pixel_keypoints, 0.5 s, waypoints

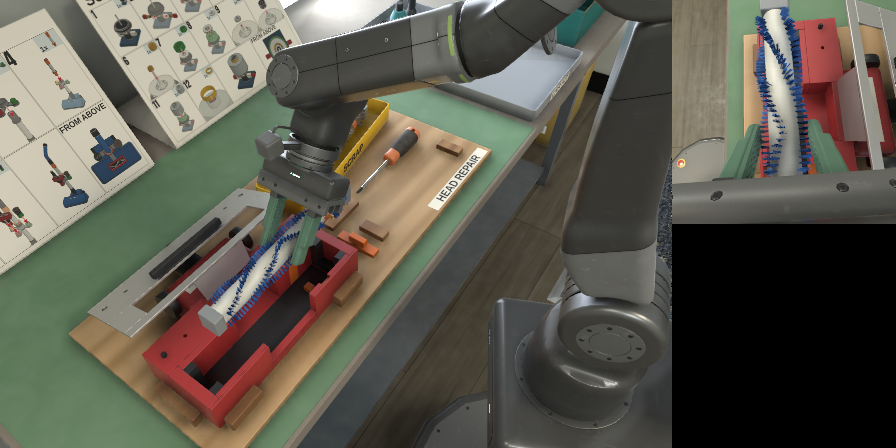R -72 31 746, -30 90 31, -81 -41 41, 44. Base. Camera 1600, -3 -67 -74

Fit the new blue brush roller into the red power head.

R453428459442568463412540459 B500500500
